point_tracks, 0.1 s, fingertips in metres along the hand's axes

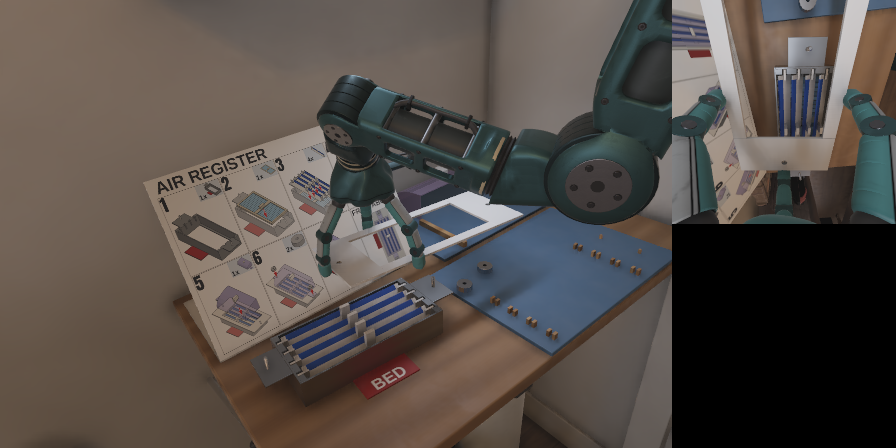R 50 39 713, 13 88 46, -3 47 -88, 139, tips 0 -79 153, 69 40 153, -65 37 154. Base. Camera 525, -12 -86 -49
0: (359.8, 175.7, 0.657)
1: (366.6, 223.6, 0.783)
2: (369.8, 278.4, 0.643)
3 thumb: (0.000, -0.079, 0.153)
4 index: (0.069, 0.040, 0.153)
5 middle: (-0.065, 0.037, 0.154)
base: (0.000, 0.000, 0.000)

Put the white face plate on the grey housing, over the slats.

0: (325.9, 196.1, 0.623)
1: (337.9, 245.2, 0.743)
2: (336.9, 301.3, 0.616)
3 thumb: (0.000, -0.066, 0.156)
4 index: (0.055, 0.026, 0.157)
5 middle: (-0.053, 0.026, 0.156)
